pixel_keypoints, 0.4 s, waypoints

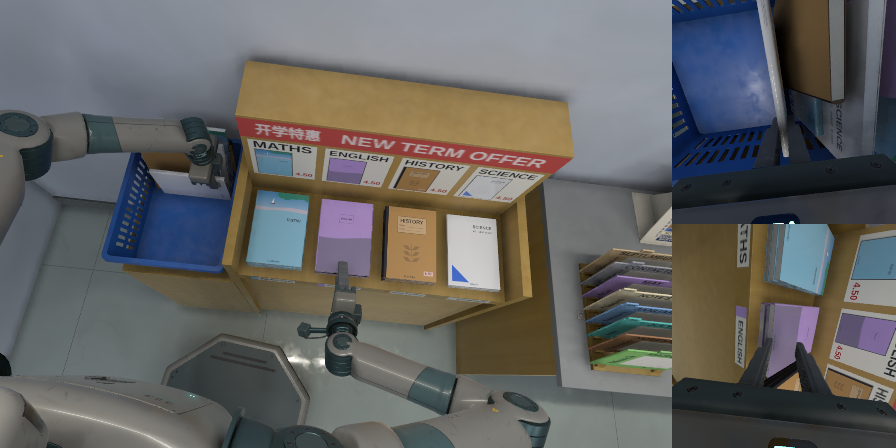R 14 128 1081, 1 -55 84, 14 -83 -55, 39. L -356 -122 1216, -9 32 94, 8 -94 33, 11. Base. Camera 1248, 9 -34 -94

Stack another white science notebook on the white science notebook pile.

R492637479490590475495568469 L369408495378432494377442497 B500500500
